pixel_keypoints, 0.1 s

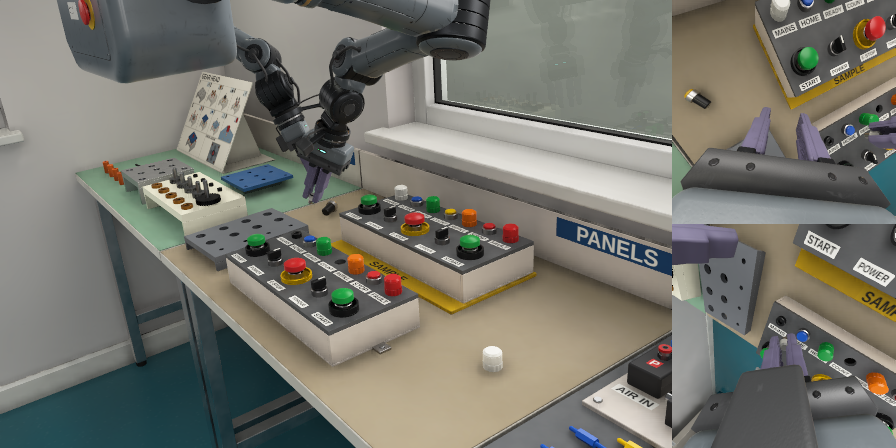R -46 -63 1342, -27 81 52, 88 43 -20, 11. L -41 -113 1489, 45 88 16, -7 22 -97, 38. Base. Camera 601, -10 -92 -37

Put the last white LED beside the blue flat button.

R474382516463462510472465511 L463356525484431529482425528 B500500500
